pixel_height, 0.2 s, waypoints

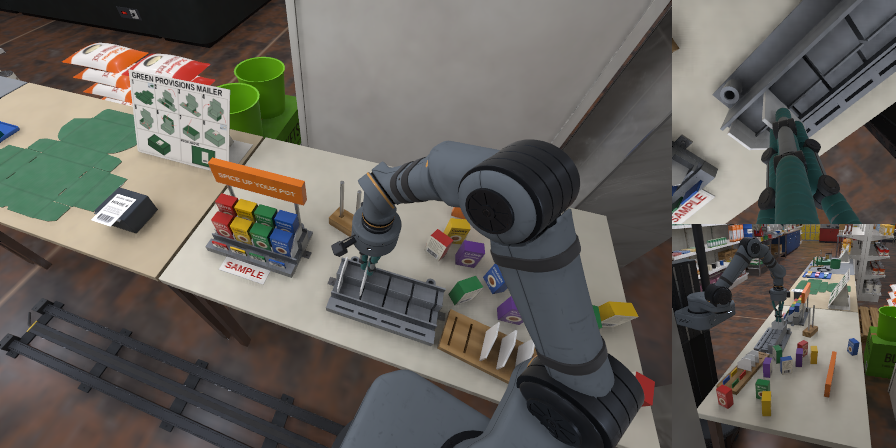R 84 687 367, 0 100 1, 94 0 -33, 9. Base. Camera 817, 0 81 59, 100 0 0

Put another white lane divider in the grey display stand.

R368267125499500500498 B500500500
